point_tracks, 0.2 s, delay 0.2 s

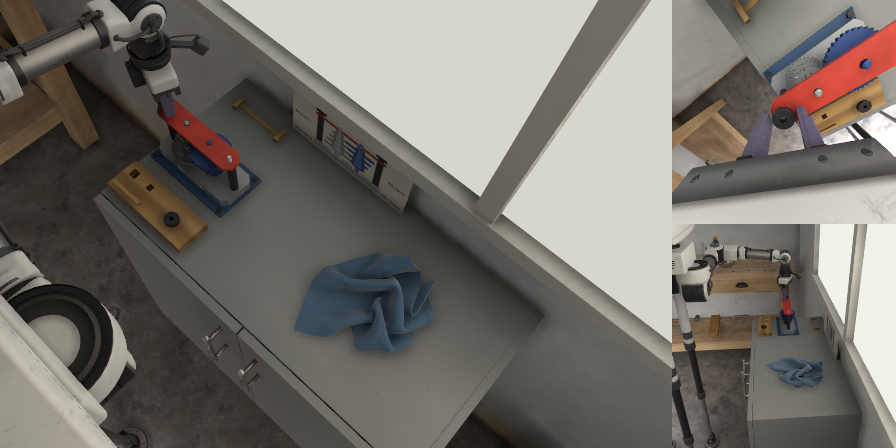R -317 -227 1126, -7 44 90, 46 81 -36, 36. Base. Camera 1081, 7 -44 -90
0: (150.9, 56.0, 1.018)
1: (158.6, 89.3, 1.136)
2: (169.4, 111.5, 1.116)
base: (0.000, 0.000, 0.000)

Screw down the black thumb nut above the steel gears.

0: (150.8, 55.9, 1.018)
1: (160.4, 92.5, 1.133)
2: (167.5, 108.0, 1.119)
